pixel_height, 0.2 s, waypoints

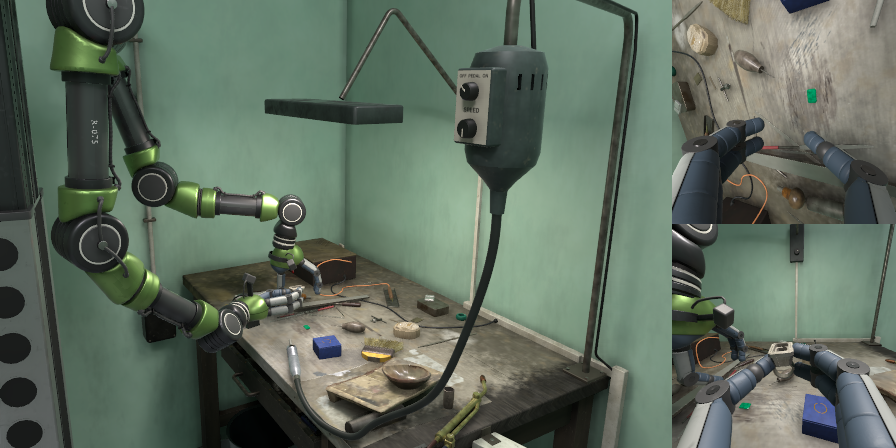R -98 500 1274, 82 -7 57, 56 -7 -82, 16, tips 0 -17 145, 12 16 146, -12 16 146. L -78 559 1432, 44 89 6, -88 45 -17, 43, tips 0 31 146, 12 -29 146, -12 -29 147. Base. Camera 645, 0 25 97, 100 -1 0

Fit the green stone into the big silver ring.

R292294147509505504485t500529486i500473486m500477490 L307295081510543500501t500500500i500500500m500500500 B500500500
